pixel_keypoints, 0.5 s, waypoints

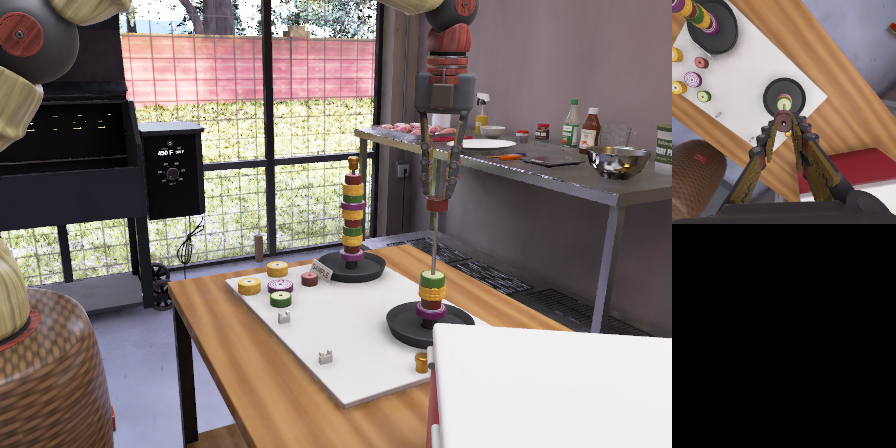R 171 -67 939, -2 96 29, 96 10 -28, 23. Camera 487, 1 -96 -29

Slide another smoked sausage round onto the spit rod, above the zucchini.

R606338502589445501612448503
